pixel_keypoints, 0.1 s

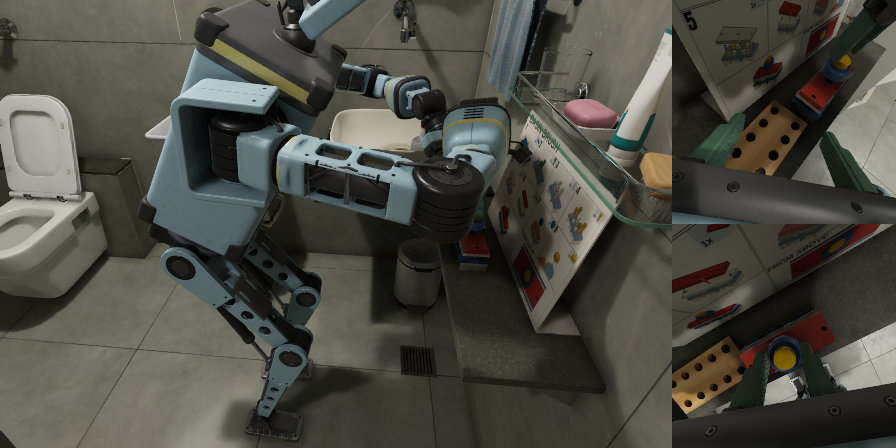R 319 -35 893, 19 85 49, -36 53 -77, 35. L 318 -129 1042, 33 92 -20, -90 24 -37, 84. Base. Camera 603, 1 -82 -57

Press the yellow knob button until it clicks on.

R641400499 L603364500605430500636418500
